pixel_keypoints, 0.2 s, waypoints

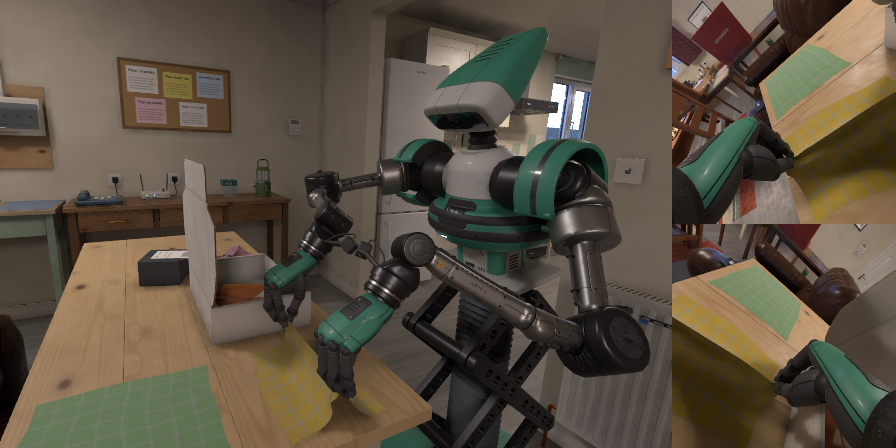R -100 189 736, -5 98 21, -89 5 -46, 0, tips 14 40 125, 21 51 126, 5 51 125, -13 47 122, -28 49 109. L 3 231 548, -5 98 20, 88 -5 47, 0, tips 15 -41 125, 21 -53 126, 5 -47 125, -13 -47 122, -28 -49 110. Base. Camera 1205, 3 -98 -21

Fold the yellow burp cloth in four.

R448537491451623490441626490t506537479i498477489m500489494r500500500l500501500 L502595482504710482492714482t505462479i498522489m500510494r500500500l500500500 B500500500
